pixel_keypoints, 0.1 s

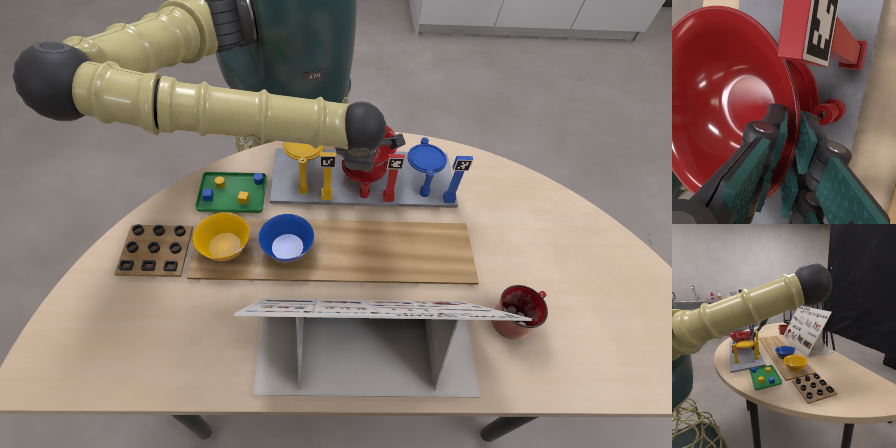R 57 -139 968, 6 11 99, -17 98 -10, 8. Camera 827, 4 -58 -81

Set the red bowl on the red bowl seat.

R524387506524403505523416506
